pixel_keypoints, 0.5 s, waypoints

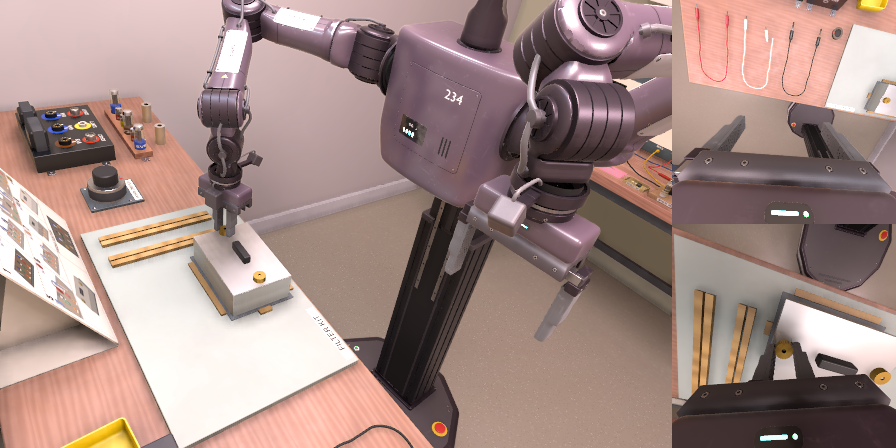R -248 8 1110, -14 80 59, 84 41 -35, 24. L 179 77 552, -14 79 59, -65 -52 55, 110. Base. Camera 789, 14 -80 -59

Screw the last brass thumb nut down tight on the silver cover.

R390436501390500501388508500 L701470499614553499711658499 B500499500
